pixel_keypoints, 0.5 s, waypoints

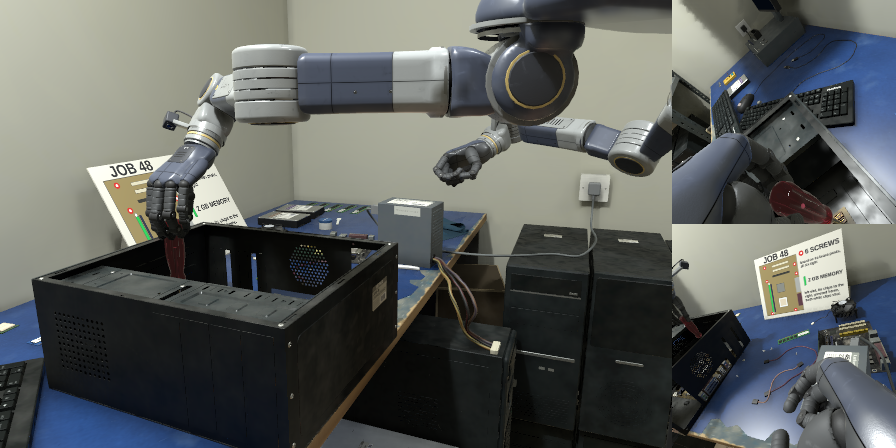R 274 -99 1223, -26 74 -62, -92 1 40, 8, tips 18 30 106, 18 64 108, 7 43 74, -10 40 66, -21 40 59. L -265 7 868, -1 97 23, 50 -19 84, 23, tips 15 -28 125, 20 -68 126, 4 -64 125, -13 -59 121, -28 -61 109. Base. Camera 411, -2 -97 -24

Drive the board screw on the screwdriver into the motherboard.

R623384500625434499610435501t500499500i500500500m500500500r500500499l499500499 L335405507343510500338516511t503472490i500523492m501505498r500500500l500500500 B500500500
